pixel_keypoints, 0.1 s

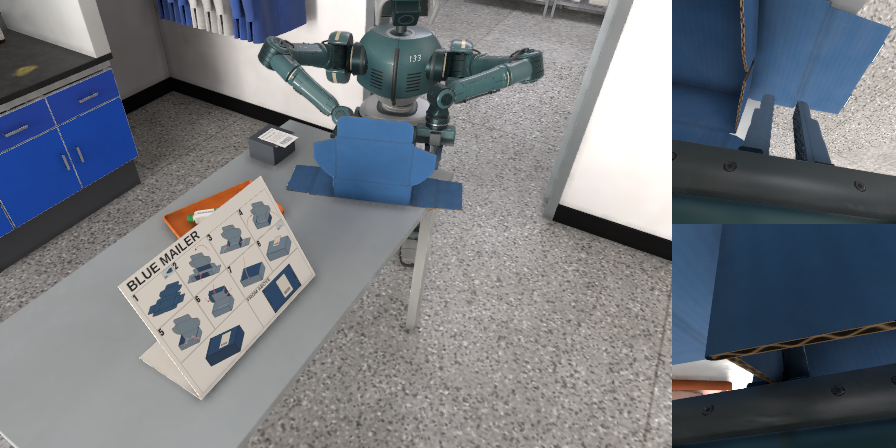R 4 -131 1593, -9 98 20, 98 11 -13, 2. L 288 -179 1513, -3 86 50, 98 12 -14, 20. Base. Camera 964, 0 -76 -66

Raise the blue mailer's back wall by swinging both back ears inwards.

R503386505499442505503442506 L616364495616419501603417501
